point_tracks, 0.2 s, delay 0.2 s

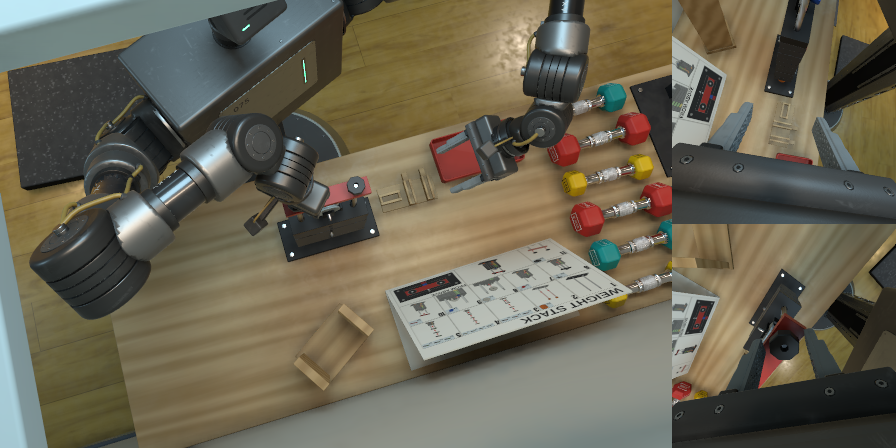R -69 -38 968, -1 18 98, -90 -43 8, 48. L 223 -107 1063, -62 32 72, -29 -94 17, 72. Base. Camera 1311, 0 -18 -98
0: (290.7, 184.2, 0.850)
1: (312.9, 209.6, 0.966)
2: (278.7, 193.2, 0.971)
10: (501.7, 141.7, 0.977)
11: (442.2, 146.1, 1.071)
12: (457.5, 189.9, 1.056)
base: (0.000, 0.000, 0.000)

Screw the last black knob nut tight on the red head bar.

0: (290.1, 183.2, 0.846)
1: (313.1, 209.4, 0.961)
2: (277.3, 192.0, 0.966)
10: (501.7, 141.8, 0.977)
11: (442.3, 146.2, 1.071)
12: (457.6, 190.0, 1.056)
